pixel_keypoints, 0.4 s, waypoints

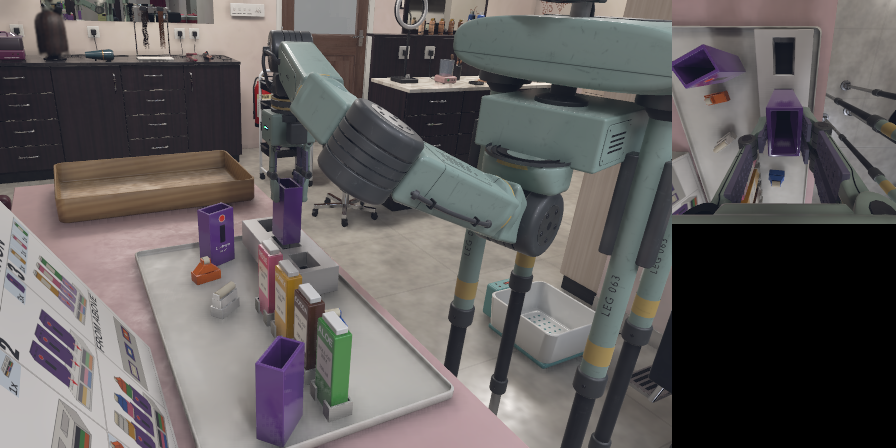R -89 -62 967, -5 92 40, 89 -14 43, 36. Base. Camera 1343, 5 -92 -40

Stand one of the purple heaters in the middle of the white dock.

R452368507439465508464460505 B500500500
